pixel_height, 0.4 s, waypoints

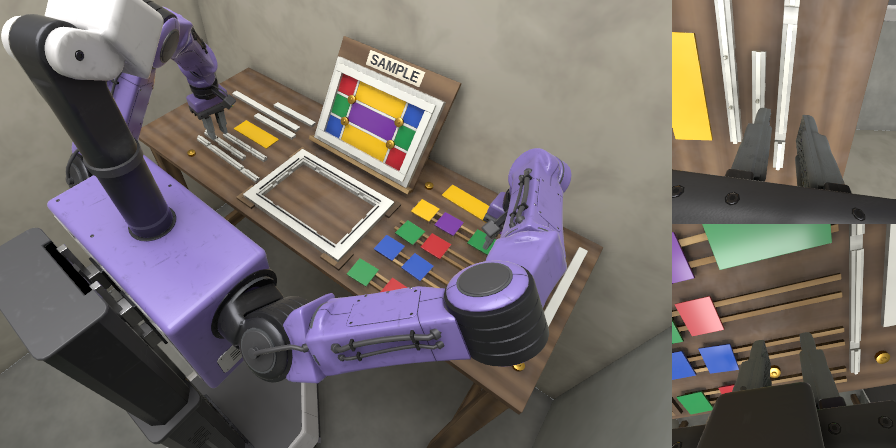R 341 682 475, 0 100 0, 75 0 -66, 30. L -331 718 895, 0 100 0, -74 0 -67, 26. Base. Camera 819, 0 79 62, 100 0 0

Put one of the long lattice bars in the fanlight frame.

R538287092500500499493 L217134087500488500500
